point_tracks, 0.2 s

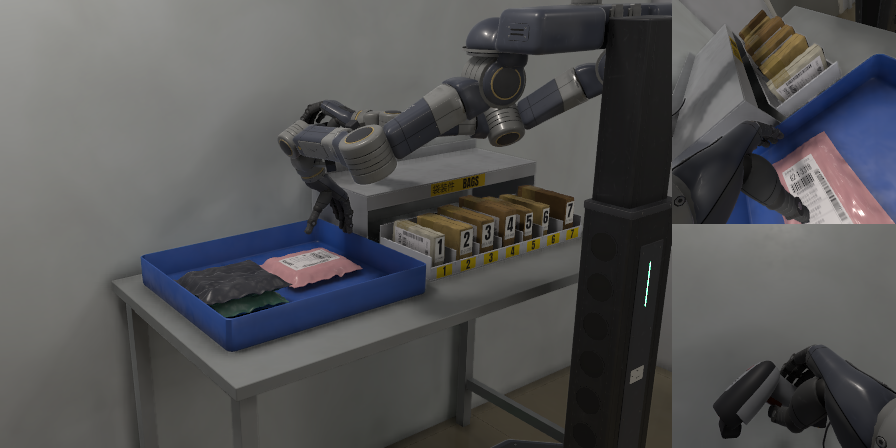R -67 -237 1906, -69 45 57, -45 -88 15, 37, tips 15 17 124, 21 69 125, 4 70 125, -13 69 122, -28 67 109. L -17 11 1800, -13 97 20, -79 2 -61, 96, tips 15 12 123, 21 -106 124, 4 -106 126, -13 -107 122, -28 -104 102. Base. Camera 1461, -1 -95 -30
0: (341.4, 104.0, 1.838)
1: (313.4, 139.3, 1.902)
2: (303.4, 119.7, 1.911)
3: (0.015, 0.017, 0.124)
4: (0.021, 0.069, 0.125)
5: (0.004, 0.070, 0.125)
6: (-0.013, 0.069, 0.122)
7: (-0.028, 0.067, 0.109)
10: (334.7, 178.4, 1.776)
11: (308.3, 228.3, 1.765)
12: (347.1, 227.2, 1.835)
13: (0.015, 0.012, 0.123)
14: (0.021, -0.106, 0.124)
15: (0.004, -0.106, 0.126)
16: (-0.013, -0.107, 0.122)
17: (-0.028, -0.104, 0.102)
base: (0.000, 0.000, 0.000)

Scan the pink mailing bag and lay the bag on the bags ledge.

0: (341.4, 103.9, 1.838)
1: (312.2, 136.6, 1.903)
2: (304.7, 122.0, 1.909)
3: (0.015, 0.046, 0.117)
4: (0.020, 0.055, 0.121)
5: (0.004, 0.062, 0.123)
6: (-0.012, 0.063, 0.120)
10: (333.8, 188.1, 1.784)
11: (307.9, 238.0, 1.772)
12: (346.1, 236.4, 1.843)
14: (0.021, -0.105, 0.125)
17: (-0.029, -0.104, 0.102)
